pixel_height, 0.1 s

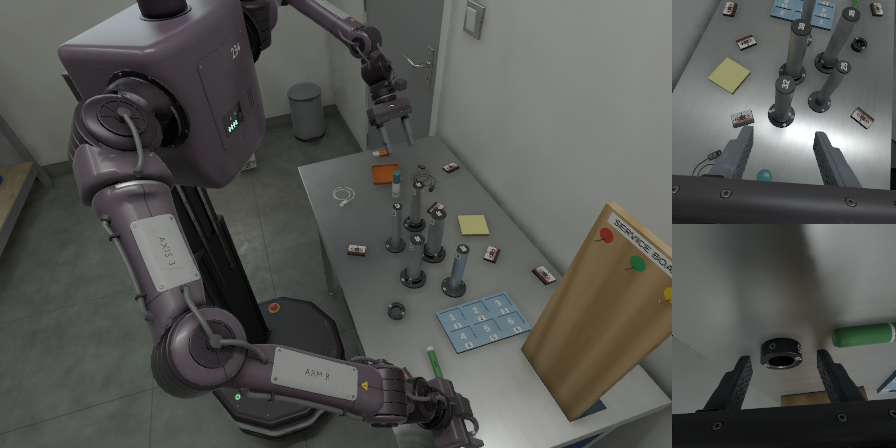R 200 824 244, 61 79 7, -10 0 99, 63. L 131 618 894, 27 79 -56, -90 0 -44, 59. Base. Camera 843, -5 71 70, 100 7 0

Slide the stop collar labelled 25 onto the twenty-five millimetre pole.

R468421020500500500469 L399144225 B500500500
